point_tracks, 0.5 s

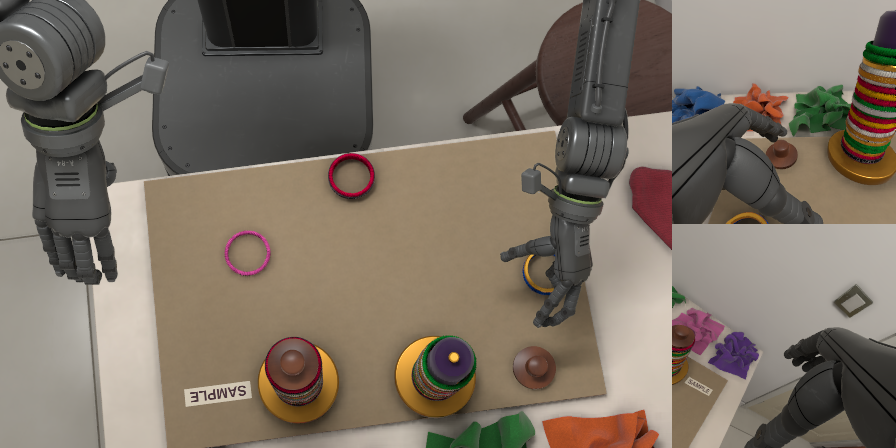R -212 -3 930, -1 25 97, 2 97 -25, 81, tips 13 -10 103, 18 89 104, 3 90 105, -11 90 102, -24 88 86. L 244 82 1288, -55 51 67, -45 -85 28, 81, tips 13 9 104, 20 -85 106, 6 -88 105, -8 -34 55, -18 -32 50. Camera 1370, 1 -25 -97
0: (74.4, 183.0, 0.814)
1: (108.0, 168.3, 0.943)
2: (103.7, 273.6, 0.918)
3: (0.013, -0.010, 0.103)
4: (0.018, 0.089, 0.104)
5: (0.003, 0.090, 0.105)
6: (-0.011, 0.090, 0.102)
7: (-0.024, 0.088, 0.086)
10: (592.5, 240.7, 1.207)
11: (505.9, 253.3, 1.302)
12: (545.2, 321.5, 1.274)
13: (0.013, 0.009, 0.104)
14: (0.020, -0.085, 0.106)
15: (0.006, -0.088, 0.105)
16: (-0.008, -0.034, 0.055)
17: (-0.018, -0.032, 0.050)

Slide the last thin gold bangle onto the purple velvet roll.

0: (74.6, 182.7, 0.814)
1: (108.2, 168.3, 0.943)
2: (103.8, 273.5, 0.918)
10: (615.3, 226.5, 1.282)
11: (532.1, 234.9, 1.378)
12: (564.6, 301.2, 1.348)
14: (0.020, -0.087, 0.105)
